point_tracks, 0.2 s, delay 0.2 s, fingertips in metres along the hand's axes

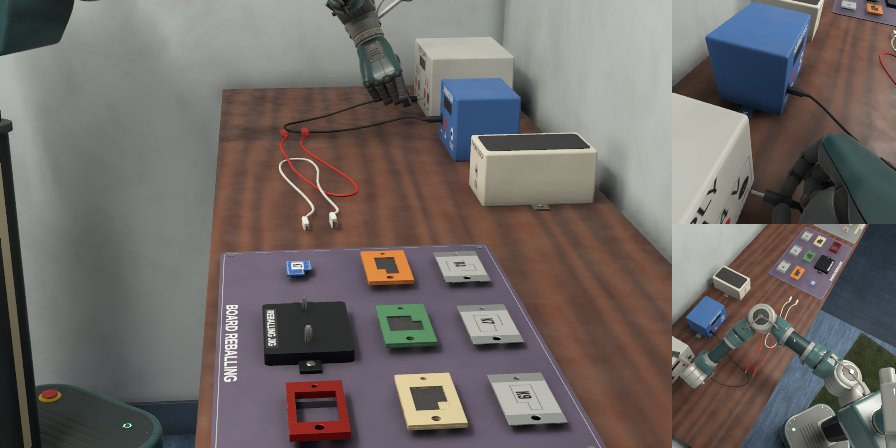R 138 -231 2035, 44 76 47, 5 51 -86, 1, tips 18 35 106, 18 58 108, 7 44 67, -10 41 60, -22 41 54. Base. Camera 536, 0 -94 -35
0: (380.3, 50.5, 1.979)
1: (406.1, 100.5, 2.045)
2: (407.3, 105.0, 2.026)
3 thumb: (0.018, 0.035, 0.106)
4 index: (0.018, 0.058, 0.108)
5 middle: (0.007, 0.044, 0.067)
6 ring: (-0.010, 0.041, 0.060)
7 little: (-0.022, 0.041, 0.054)
base: (0.000, 0.000, 0.000)

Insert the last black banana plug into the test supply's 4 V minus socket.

0: (384.9, 50.4, 1.980)
1: (411.3, 100.3, 2.046)
2: (412.4, 104.6, 2.028)
3 thumb: (0.019, 0.037, 0.105)
4 index: (0.019, 0.055, 0.107)
6 ring: (-0.010, 0.042, 0.060)
7 little: (-0.021, 0.041, 0.054)
